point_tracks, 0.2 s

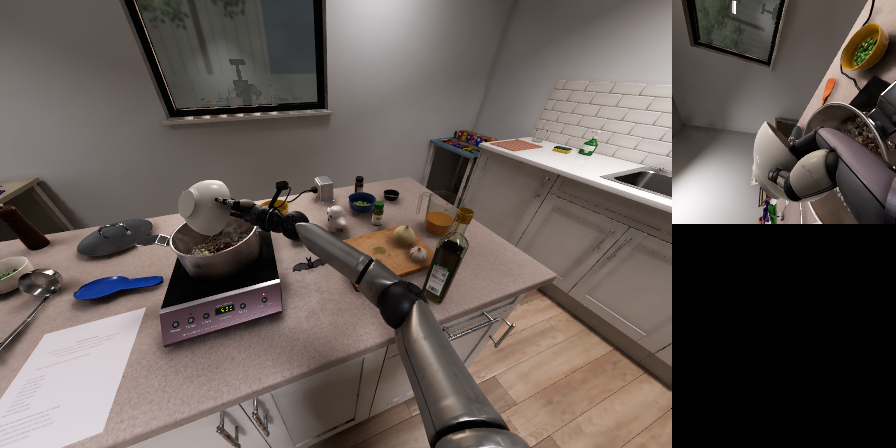R -288 -59 556, -88 -25 -40, -40 -6 92, 0, tips 13 32 102, 17 45 105, 4 41 102, -10 41 101. Base. Head -19 35. Camera 1465, 0 -81 -58
0: (267.3, 212.5, 0.604)
1: (218.5, 199.2, 0.547)
2: (219.1, 199.5, 0.565)
3: (0.013, 0.032, 0.102)
4: (0.017, 0.045, 0.105)
5: (0.004, 0.041, 0.102)
6: (-0.010, 0.041, 0.101)
base: (0.000, 0.000, 0.000)
head: (-0.328, 0.618)

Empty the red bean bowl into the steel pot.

0: (266.2, 211.5, 0.600)
1: (216.5, 199.4, 0.543)
2: (217.3, 199.5, 0.561)
3: (0.012, 0.064, 0.083)
4: (0.015, 0.021, 0.092)
5: (0.004, 0.030, 0.095)
6: (-0.010, 0.039, 0.100)
